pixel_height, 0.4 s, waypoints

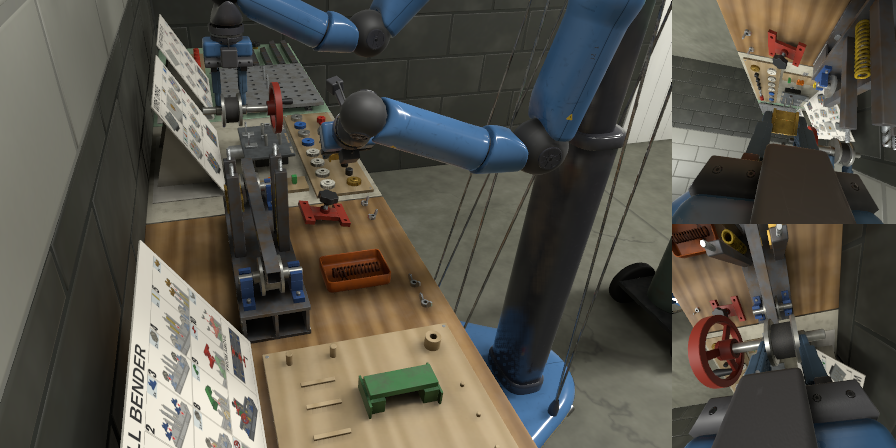R -219 423 1102, -4 100 -1, -97 -4 -25, 41. L 7 480 978, -19 64 74, -97 0 -24, 33. Base. Camera 758, 1 56 83, 100 -1 0

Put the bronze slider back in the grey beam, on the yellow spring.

R230095339500500499460 L293139318500499500467 B500500500
